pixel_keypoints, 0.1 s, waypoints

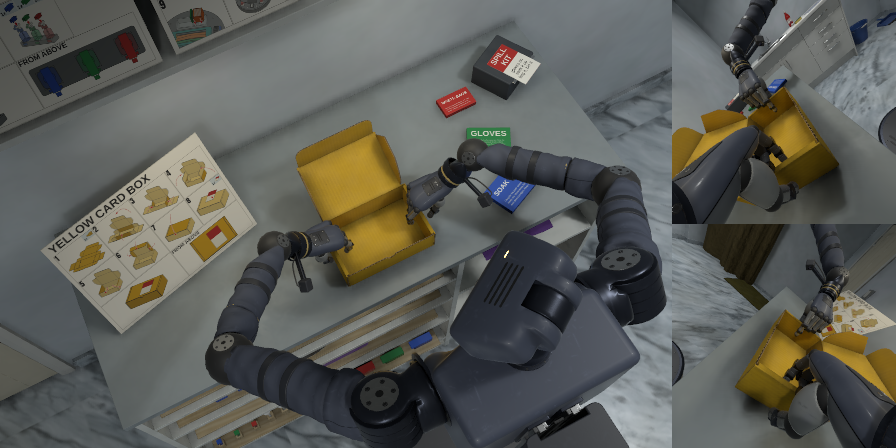R 205 -16 1788, -6 46 89, -91 34 -23, 22, tips 16 21 124, 15 72 125, 6 44 65, -10 41 59, -22 40 53. L 6 72 1764, 21 32 93, -86 51 2, 16, tips 15 -24 125, 15 -70 125, 7 -41 73, -10 -40 66, -22 -39 59. Base. Camera 2530, -9 -41 -91

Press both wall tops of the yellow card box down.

R592451499600479502568497497t500469500i500533499m500499516r500499504l500500504 L491519502495551501510537501t500501500i500499500m499491515r500500500l501500499 B500500499
